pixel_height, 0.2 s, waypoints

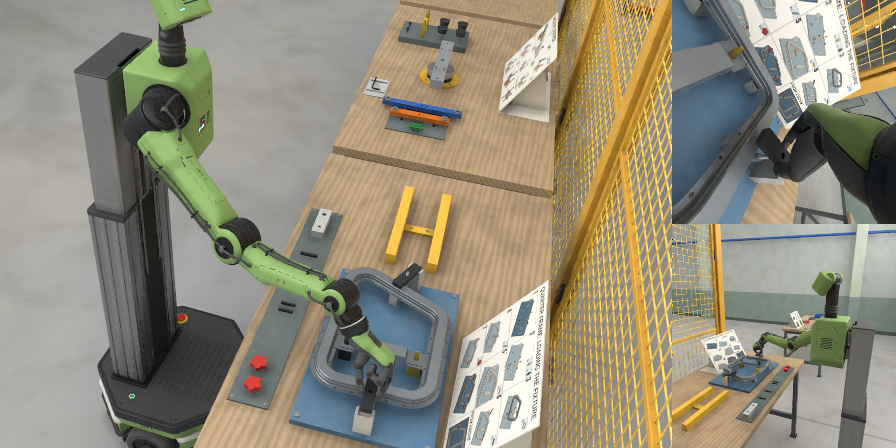R 186 1312 1030, -11 88 -46, 97 0 -24, 12, tips 13 28 124, 15 66 125, 7 45 63, -11 43 56. Base. Camera 1403, 5 63 77, 100 -8 0

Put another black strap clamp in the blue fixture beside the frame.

R369389087498499498488t501512497i502487496m500500500r500500500 B500500500
